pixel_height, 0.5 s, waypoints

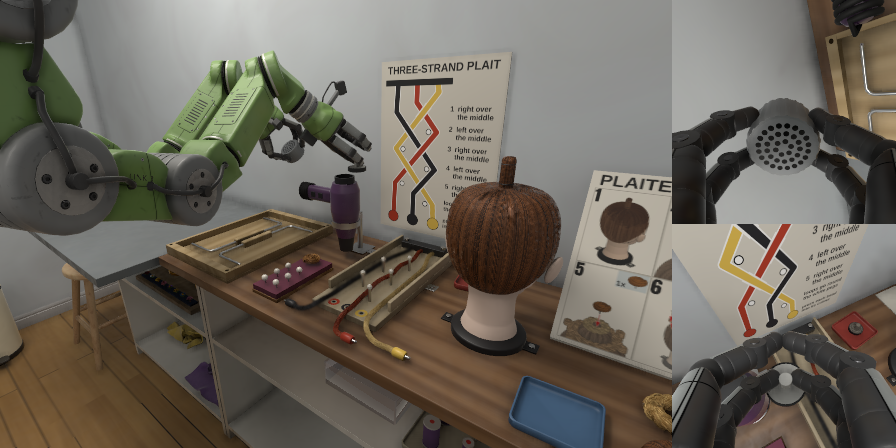R 49 141 824, 70 64 31, 41 -1 -91, 0, tips 18 -7 146, 18 6 145, -18 13 147, -18 -11 147. L -132 162 1043, 48 74 47, -67 65 -35, 38, tips 19 27 145, 18 -28 146, -18 -28 146, -18 27 146. Base. Camera 419, -1 35 94, 100 4 0

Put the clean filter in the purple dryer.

R346151272501488500500t500502500i500498499m500493498r500507497 L290149257500500500485t498473489i504539483m504539482r504462482 B500500500
